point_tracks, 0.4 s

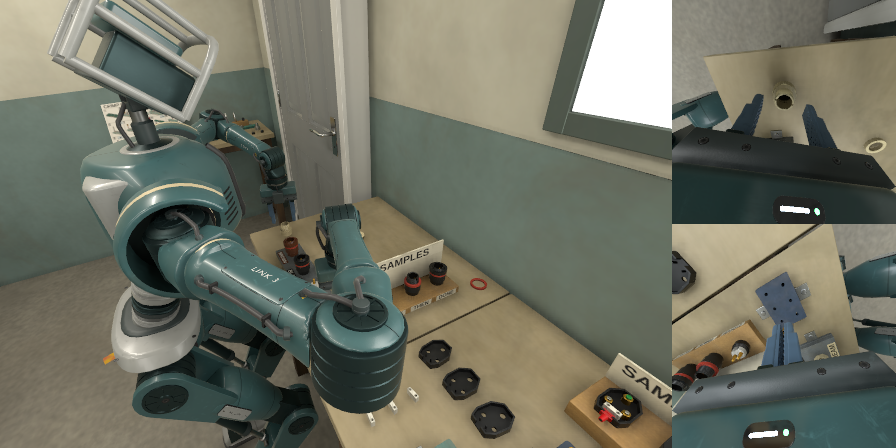R 24 172 688, 8 84 53, -98 16 -11, 4. L -175 -20 1078, 8 85 52, 99 -13 6, 56. Base. Camera 598, -8 -85 -53
0: (342.7, 259.6, 0.624)
1: (351.9, 302.7, 0.689)
2: (341.1, 304.8, 0.687)
10: (276.5, 184.3, 1.015)
11: (294.0, 215.6, 1.080)
12: (271.3, 218.5, 1.076)
base: (0.000, 0.000, 0.000)

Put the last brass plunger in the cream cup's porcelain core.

0: (318.1, 223.6, 0.656)
1: (328.0, 268.1, 0.721)
2: (319.4, 270.4, 0.716)
